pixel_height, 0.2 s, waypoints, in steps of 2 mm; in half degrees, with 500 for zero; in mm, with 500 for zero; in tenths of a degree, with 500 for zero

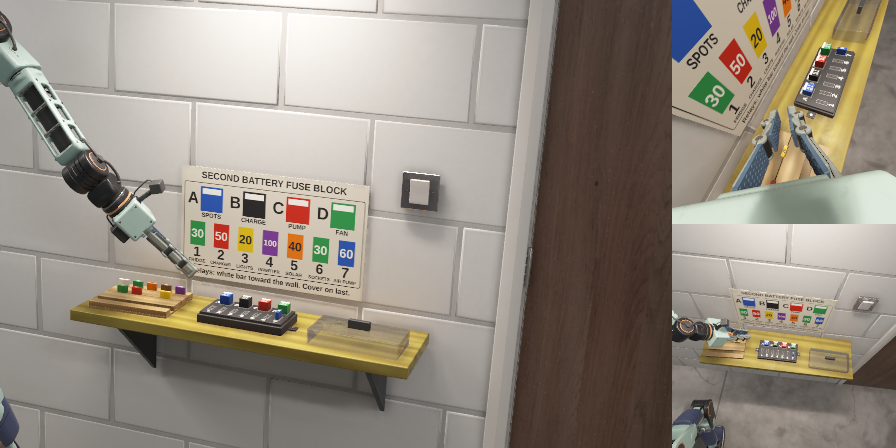R -281 526 1742, 67 71 23, 32 0 -95, 16. Base. Camera 1355, 1 23 97, 100 -6 0

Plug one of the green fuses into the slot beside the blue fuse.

R170262414500519500500 B500500500
